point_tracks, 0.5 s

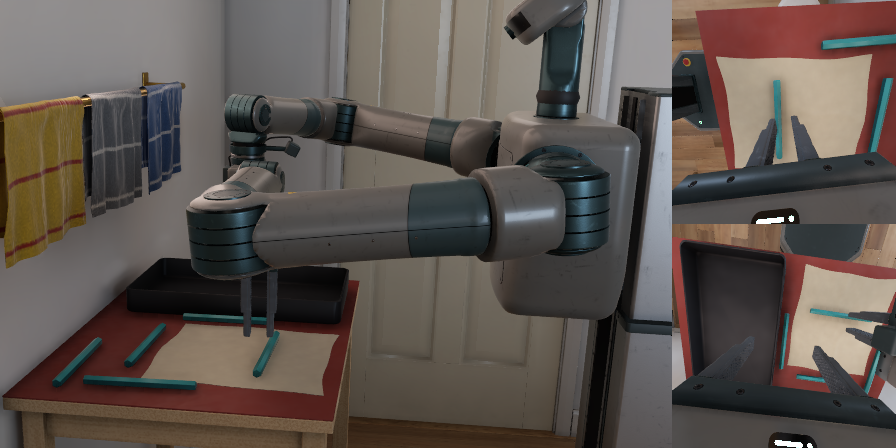R -170 46 1459, -3 97 24, -11 24 -96, 109. L -135 182 1315, -3 97 22, -100 -3 -3, 28. Base. Camera 539, 3 -97 -23
0: (246.9, 185.9, 1.430)
1: (253.9, 238.1, 1.522)
2: (239.4, 256.2, 1.397)
10: (258.4, 261.1, 1.288)
11: (244.0, 327.1, 1.314)
12: (271.5, 327.7, 1.316)
base: (0.000, 0.000, 0.000)

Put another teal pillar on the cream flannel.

0: (241.2, 196.2, 1.424)
1: (248.1, 246.4, 1.514)
2: (235.3, 266.3, 1.406)
10: (229.0, 265.8, 1.256)
11: (215.3, 335.2, 1.274)
12: (242.7, 331.9, 1.292)
